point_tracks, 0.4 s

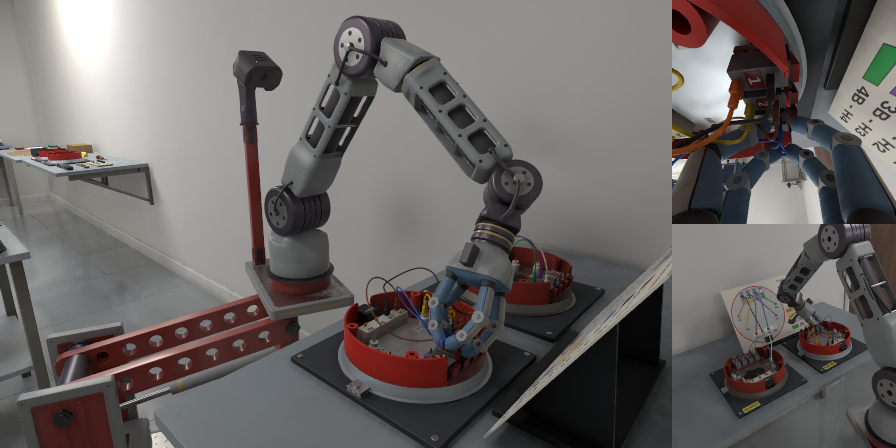R 170 169 639, -42 88 -21, 65 13 -75, 19, tips 18 -21 143, 18 15 146, -18 7 148, -18 -8 148. Base. Camera 414, -2 -96 -27
0: (481.3, 264.8, 0.664)
1: (441.2, 335.6, 0.654)
2: (464.3, 344.4, 0.625)
3: (0.018, -0.021, 0.143)
4: (0.018, 0.015, 0.146)
5: (-0.018, 0.007, 0.148)
6: (-0.018, -0.008, 0.148)
base: (0.000, 0.000, 0.000)

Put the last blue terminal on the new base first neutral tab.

0: (483.2, 262.3, 0.663)
1: (439.8, 331.1, 0.656)
2: (462.5, 341.1, 0.627)
3: (0.018, -0.023, 0.144)
4: (0.018, 0.011, 0.146)
5: (-0.018, -0.025, 0.128)
6: (-0.018, 0.024, 0.128)
